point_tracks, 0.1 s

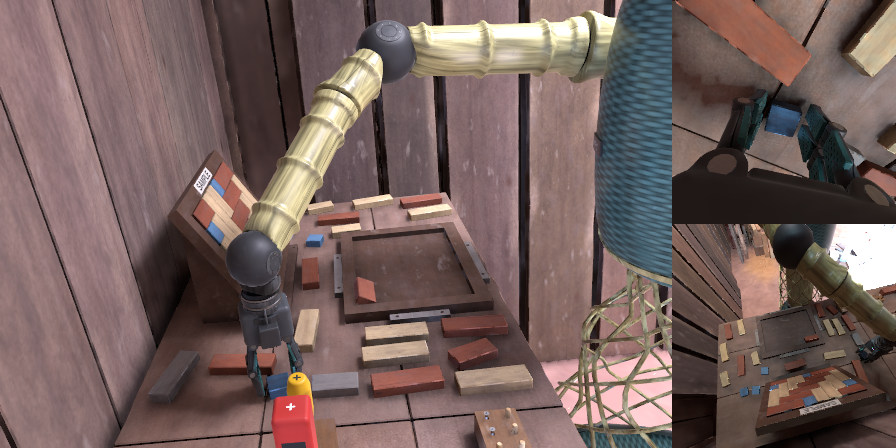R -102 262 929, 11 90 42, 96 -20 18, 52. Base. Camera 642, -10 -90 -42
0: (264.6, 316.6, 0.879)
1: (255.2, 379.2, 0.923)
2: (296.2, 368.9, 0.935)
base: (0.000, 0.000, 0.000)

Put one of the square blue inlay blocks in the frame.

0: (264.5, 316.2, 0.879)
1: (266.5, 375.9, 0.926)
2: (284.8, 371.4, 0.932)
